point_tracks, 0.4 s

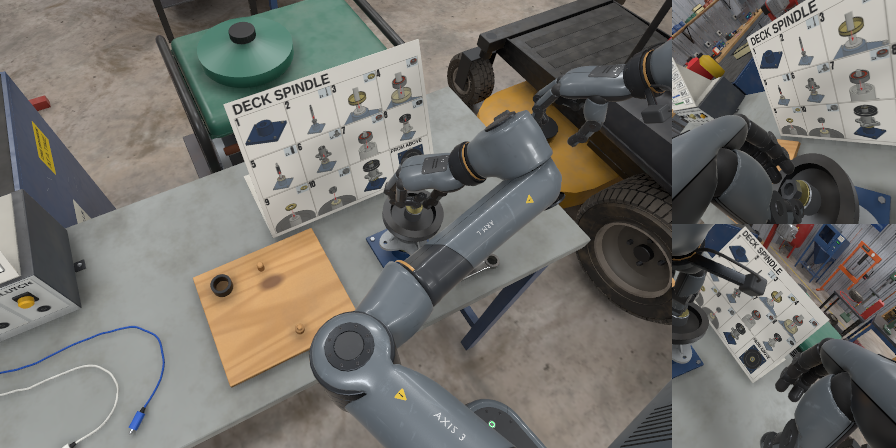R 372 -159 723, 1 52 86, -73 -58 36, 44, tips 17 17 123, 26 77 125, 6 77 125, -13 40 67. L 141 -44 764, 0 53 85, 96 23 -14, 27, tips 17 -25 123, 25 -69 124, 6 -69 125, -13 -40 66. Base. Camera 822, -1 -52 -85
0: (592.6, 69.3, 0.621)
1: (574.4, 137.8, 0.712)
2: (539.8, 118.7, 0.735)
3: (0.017, 0.017, 0.123)
4: (0.026, 0.077, 0.125)
5: (0.006, 0.077, 0.125)
6: (-0.013, 0.040, 0.067)
10: (426.7, 153.2, 0.662)
11: (427.5, 201.3, 0.761)
12: (401.3, 195.3, 0.767)
13: (0.017, -0.025, 0.123)
14: (0.025, -0.069, 0.124)
15: (0.006, -0.069, 0.125)
16: (-0.013, -0.040, 0.066)
base: (0.000, 0.000, 0.000)

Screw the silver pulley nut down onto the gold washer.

0: (592.6, 69.2, 0.621)
1: (574.3, 137.7, 0.712)
2: (539.8, 118.7, 0.735)
4: (0.026, 0.076, 0.125)
6: (-0.013, 0.040, 0.066)
10: (428.4, 152.8, 0.664)
11: (426.1, 200.8, 0.763)
12: (405.7, 194.8, 0.769)
13: (0.017, -0.029, 0.123)
14: (0.025, -0.064, 0.124)
15: (0.006, -0.063, 0.124)
